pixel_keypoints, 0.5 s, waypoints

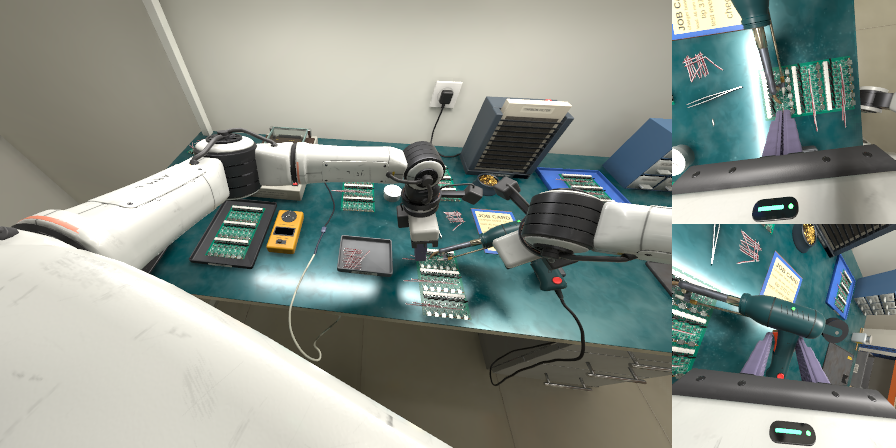R 397 54 487, 54 22 81, 79 -45 -41, 43. L 202 73 581, 25 65 72, -10 76 -65, 1. Base. Head 27 50. Camera 519, 0 -64 -76

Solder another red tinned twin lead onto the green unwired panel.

R700528516676550510707533515 L583497507583553502582538510 B500500500 E499500
